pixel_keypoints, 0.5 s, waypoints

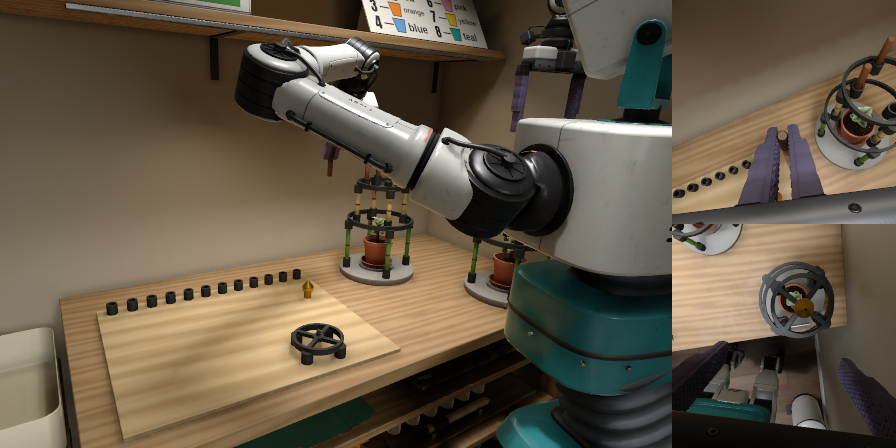R 463 -216 1002, -5 96 28, 96 -3 28, 128. L -13 -167 1044, -22 55 80, 96 -3 28, 11. Base. Camera 483, 5 -96 -28

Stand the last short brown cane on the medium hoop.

R713271500676354500730356500 L561334581553388573545387578
